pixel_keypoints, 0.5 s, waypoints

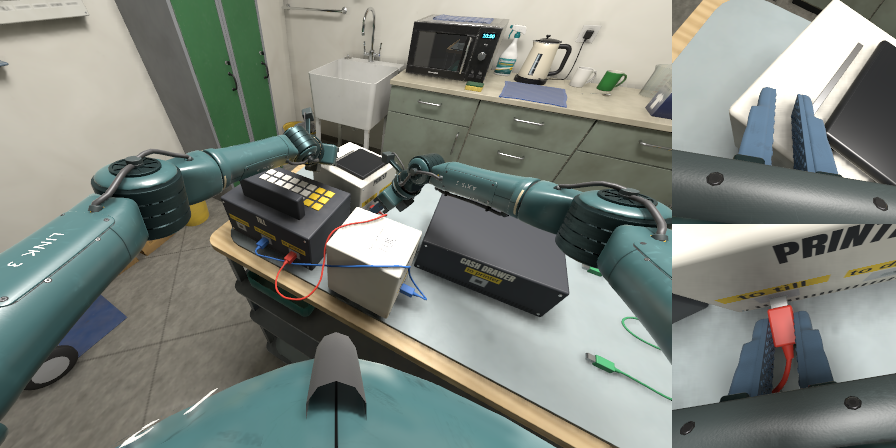R 117 -44 729, -37 35 86, 69 -52 51, 17. L -32 -190 738, 22 -12 97, 96 19 -19, 14. Base. Head 0 45. Camera 540, 0 -71 -71

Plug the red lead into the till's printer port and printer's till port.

R562444506535477508540470502 L475394508494406507482403507 B500500500
